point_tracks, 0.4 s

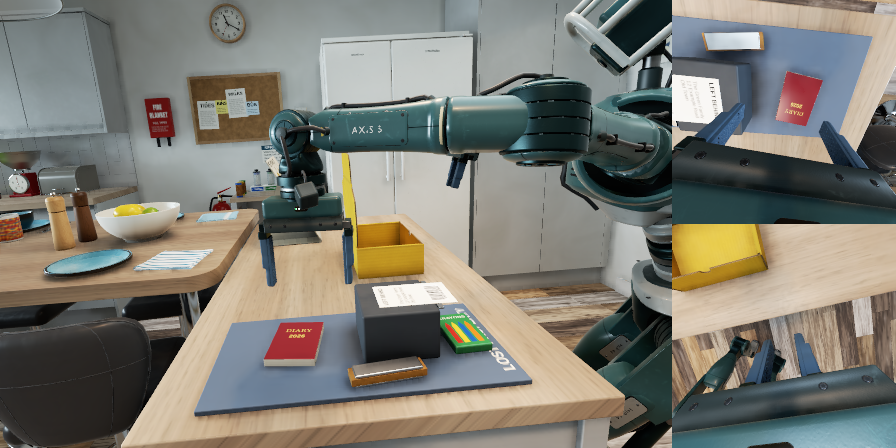R 339 -118 1097, -21 95 22, -7 -24 97, 30. L -39 78 568, 6 98 21, -99 5 9, 105. Base. Camera 328, -6 -97 -23
0: (463.8, 140.8, 1.071)
1: (455.2, 183.4, 1.073)
2: (448.9, 181.1, 1.121)
10: (302.1, 195.5, 0.543)
11: (267.7, 276.1, 0.574)
12: (350.4, 273.4, 0.562)
base: (0.000, 0.000, 0.000)

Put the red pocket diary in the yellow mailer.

0: (463.4, 140.9, 1.072)
1: (455.0, 183.6, 1.073)
2: (448.6, 181.3, 1.122)
10: (282.3, 220.5, 0.553)
11: (249.7, 298.3, 0.585)
12: (330.4, 296.5, 0.572)
